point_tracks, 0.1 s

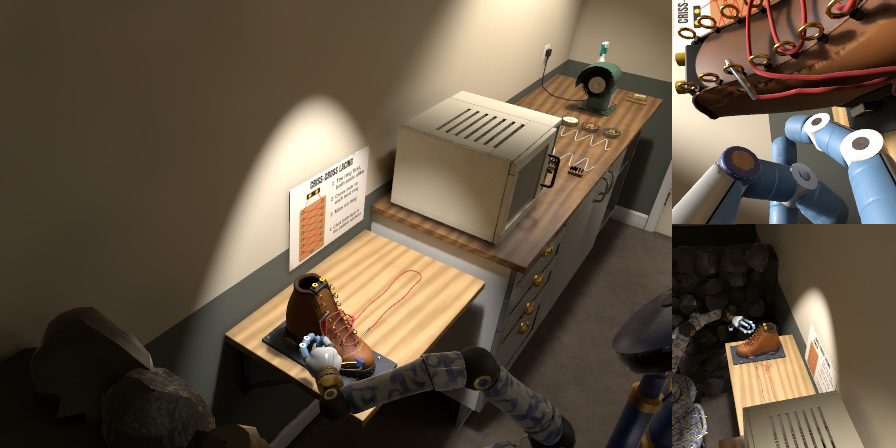R -52 297 1552, -20 -43 88, -55 79 26, 15, tips 0 27 99, 9 5 147, -8 5 146. Base. Camera 2038, 5 -84 -54
0: (323.7, 366.1, 1.446)
1: (318.8, 331.6, 1.547)
2: (311.5, 341.6, 1.556)
3: (0.000, 0.027, 0.099)
4: (0.009, 0.005, 0.147)
5: (-0.008, 0.005, 0.146)
base: (0.000, 0.000, 0.000)

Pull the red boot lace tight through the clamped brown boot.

0: (331.6, 359.6, 1.438)
1: (323.7, 325.4, 1.538)
2: (319.9, 336.5, 1.550)
4: (0.009, 0.004, 0.147)
